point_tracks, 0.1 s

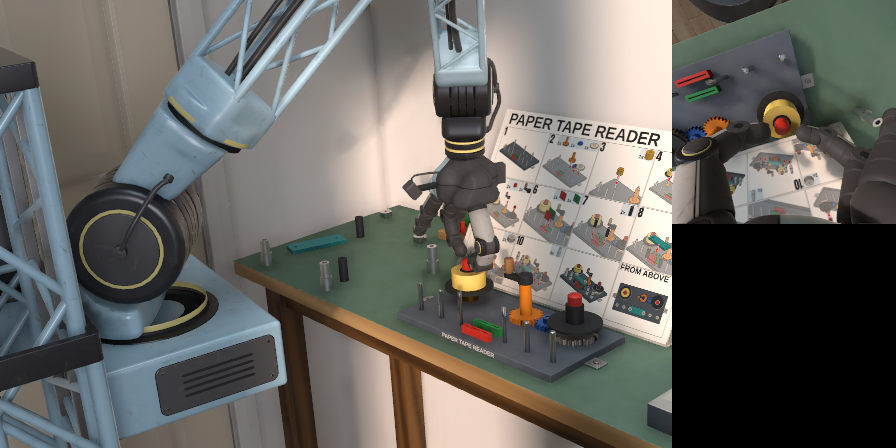R 209 57 1481, 8 92 38, -30 -34 89, 30, tips 0 -28 158, 30 124 157, 0 25 161, -30 124 158. Base. Camera 621, -9 -94 -32
0: (464.9, 187.9, 1.435)
1: (473.7, 264.8, 1.459)
2: (460.1, 252.8, 1.504)
3: (0.000, -0.028, 0.158)
4: (0.030, 0.124, 0.157)
5: (0.000, 0.025, 0.161)
6: (-0.030, 0.124, 0.158)
base: (0.000, 0.000, 0.000)

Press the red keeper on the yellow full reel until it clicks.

0: (462.8, 182.0, 1.441)
1: (474.2, 259.4, 1.457)
2: (459.6, 249.9, 1.502)
5: (0.000, 0.025, 0.160)
6: (-0.030, 0.124, 0.157)
